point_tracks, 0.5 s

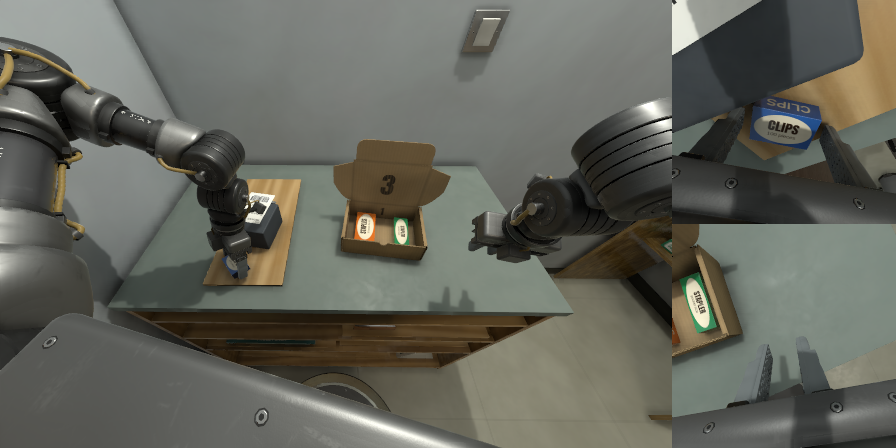R 306 48 466, 9 33 94, 97 19 -16, 27. L -259 97 575, -18 75 63, 66 57 -49, 80. Base. Head 14 49. Camera 531, 0 -65 -76
0: (521.8, 228.4, 0.354)
1: (470.1, 244.0, 0.470)
2: (494.2, 248.5, 0.462)
10: (228.5, 225.9, 0.499)
11: (242.8, 274.1, 0.550)
12: (225.8, 248.5, 0.600)
base: (0.000, 0.000, 0.000)
head: (0.248, 0.859)

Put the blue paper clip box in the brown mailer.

0: (521.8, 228.4, 0.353)
1: (470.2, 244.0, 0.470)
2: (494.3, 248.6, 0.462)
10: (228.4, 225.9, 0.499)
11: (241.4, 272.2, 0.554)
12: (226.8, 250.3, 0.596)
head: (0.246, 0.859)
